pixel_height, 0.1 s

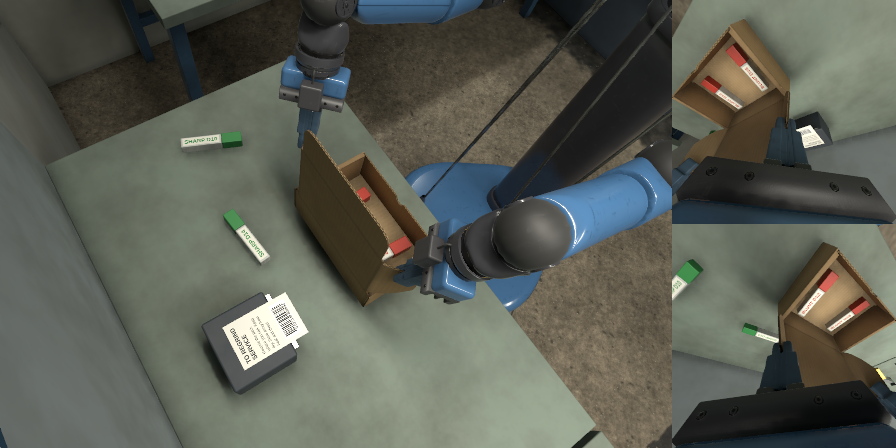R 7 636 421, -9 92 -38, 98 2 -20, 2. L 157 636 195, -38 92 7, -21 -2 -98, 2. Base. Camera 828, 8 92 39, 100 -9 0

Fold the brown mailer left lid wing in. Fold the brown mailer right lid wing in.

R310139191499517500498 L405270192500482501498 B500500500
